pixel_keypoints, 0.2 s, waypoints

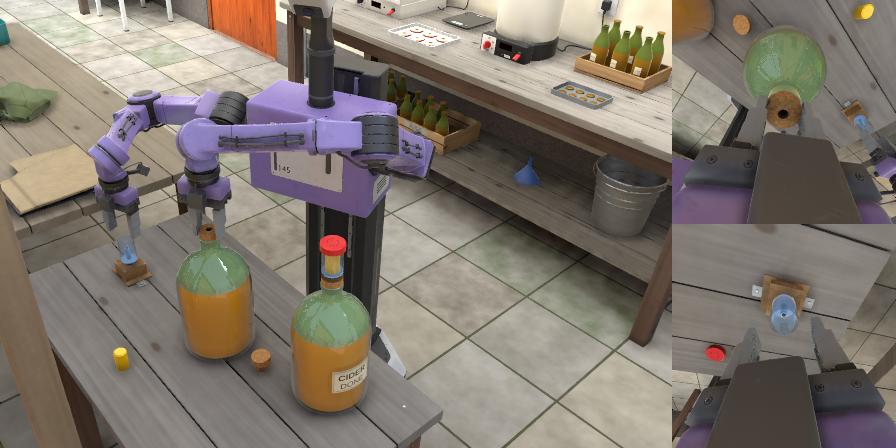R -535 12 1661, -2 82 57, -90 -26 35, 65. L -265 12 1378, -2 82 57, -97 -16 20, 41. Base. Camera 1808, 2 -82 -57

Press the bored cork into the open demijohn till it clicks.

R280445500301512500275499500 L368440505363510504384516505 B500500500
